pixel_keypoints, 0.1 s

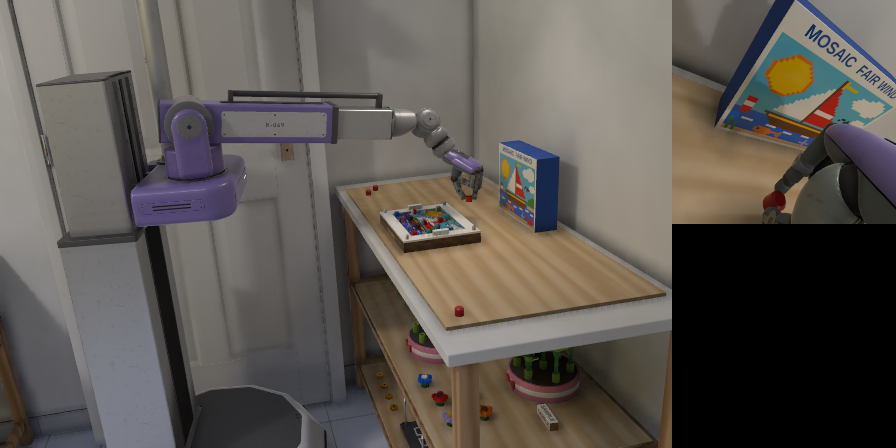R 360 -78 1692, 8 94 33, 93 4 -35, 0, tips 15 32 122, 16 61 122, 7 33 76, -8 29 69, -17 31 61. Base. Camera 582, -8 -94 -33

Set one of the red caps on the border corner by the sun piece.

R613385517608448517619449516t501506498i501495499m500500500r500500498l501500501 B500500500
